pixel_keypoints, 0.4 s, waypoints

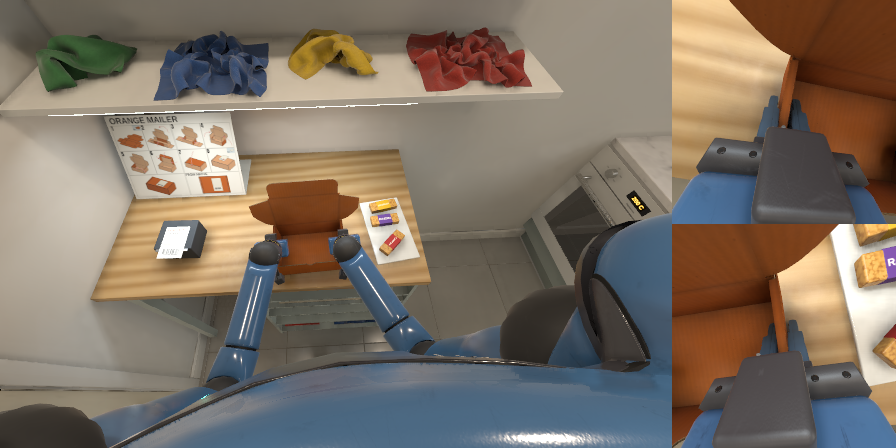R 23 56 938, -3 -6 100, 99 -13 2, 15. L -199 70 916, -8 -5 100, 99 -10 8, 18. Base. Camera 854, 0 -53 -85

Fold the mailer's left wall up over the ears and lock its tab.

R508531503503524503510523503 L436537503443529502436531502 B500500500
